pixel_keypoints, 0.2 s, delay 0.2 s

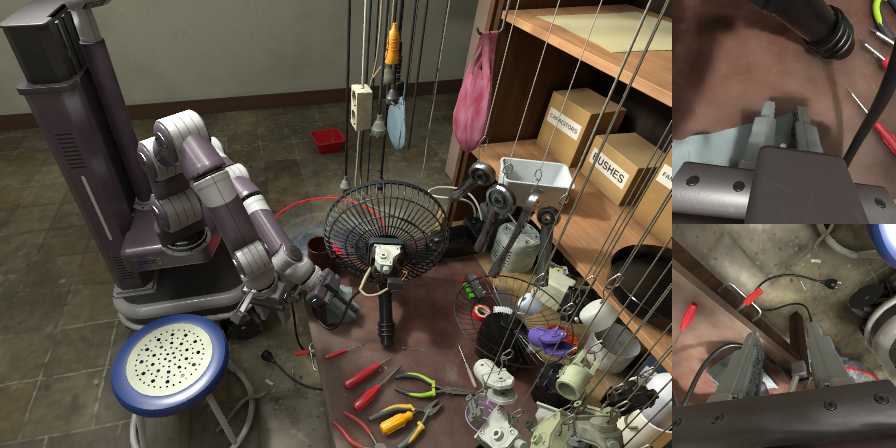R -145 217 1009, 10 66 74, -95 -16 27, 44. L 40 231 1120, 74 64 21, -32 61 -73, 20. Camera 915, 0 -77 -64

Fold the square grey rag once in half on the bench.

R428593500 L482589504514637506517623501
